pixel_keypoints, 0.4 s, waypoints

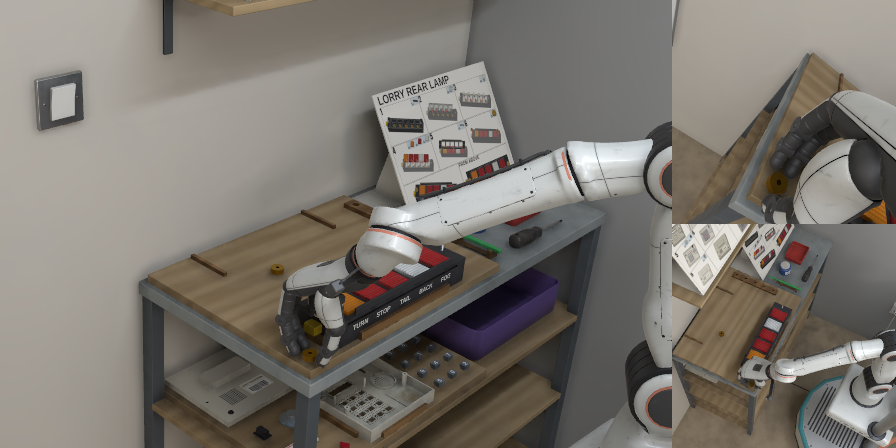R -42 208 1663, -7 90 44, -74 -34 58, 31, tips 21 41 176, 34 92 178, 9 92 178, -14 57 94, -30 55 85. Camera 969, 7 -89 -45

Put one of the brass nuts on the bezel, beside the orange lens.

R478592500479690505468681496t500510499i500494499m500493499r500500497l500500497
